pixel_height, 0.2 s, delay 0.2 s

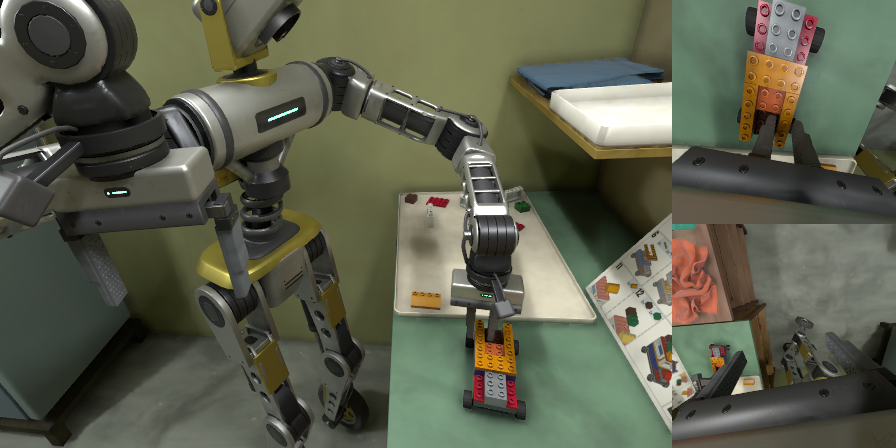R -169 209 271, 0 100 0, -100 0 2, 110. L 208 546 498, -1 100 0, -95 -1 30, 23. Base. Camera 609, -5 51 86, 99 10 0

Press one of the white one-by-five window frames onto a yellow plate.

R175285400 L479320081
